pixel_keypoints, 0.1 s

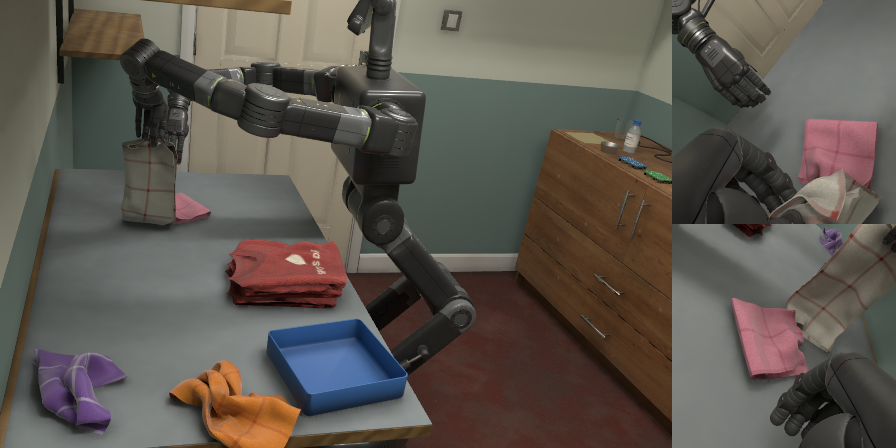R -452 -190 2027, -13 93 34, 6 35 -93, 20, tips 15 30 125, 21 64 125, 4 64 125, -12 65 122, -27 67 110. L -437 -198 1706, -14 96 24, -3 24 -97, 1, tips 17 -42 122, 21 -59 125, 4 -58 125, -12 -54 122, -27 -57 109. Base. Camera 784, 13 -91 -40

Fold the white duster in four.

R344338500343398498341401502t500500500i500500500m500500500r500500500l500500500 L323297503318372505320371501t500488495i499509497m500503499r500500500l500499500 B500500500
